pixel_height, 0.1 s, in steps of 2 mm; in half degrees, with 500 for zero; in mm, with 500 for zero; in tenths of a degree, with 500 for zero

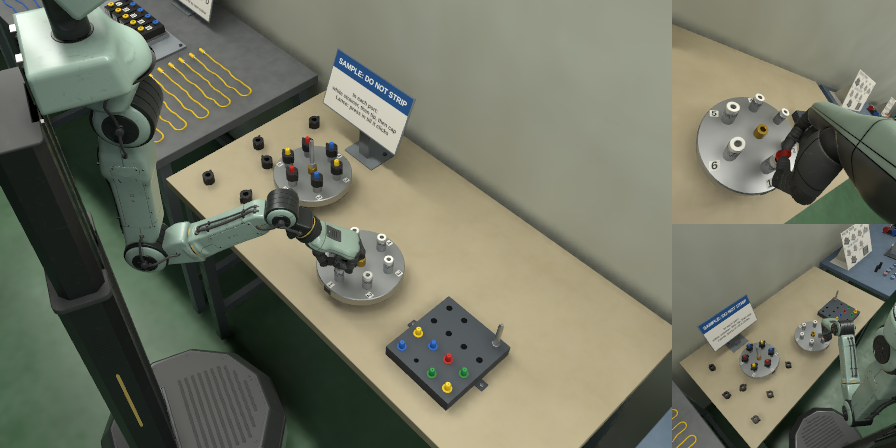R 7 1345 1036, 2 100 0, 100 -2 0, 2, tips 22 40 128, 24 68 130, 8 54 76, -13 52 67. Base. Camera 2328, 0 75 66, 100 0 0

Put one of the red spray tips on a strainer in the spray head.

R340265491500500500498t501505497i501495498m500499500r500500500 B500500500
